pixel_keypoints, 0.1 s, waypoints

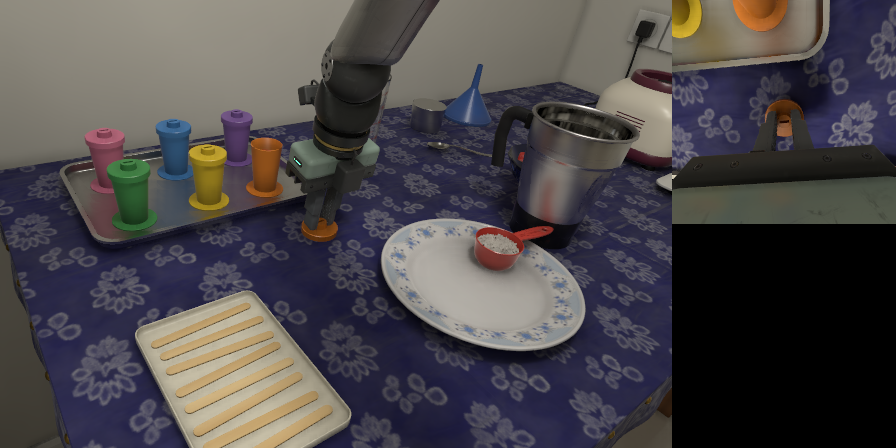R -23 -10 704, -20 74 64, 80 -24 54, 17. Base. Camera 400, 12 -83 -54

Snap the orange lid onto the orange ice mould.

R501364488478477495490473482 B500500500
